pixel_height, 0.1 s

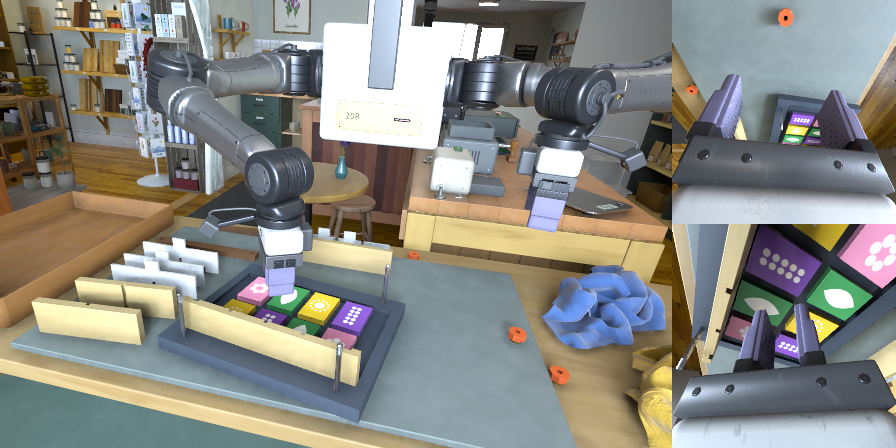R -71 329 535, 0 100 -1, -29 0 96, 23. L 328 203 568, 0 100 0, -38 0 -93, 77. Base. Camera 454, 2 39 92, 100 -6 0

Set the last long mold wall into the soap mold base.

R288269123501459499500 L540211250 B500500500
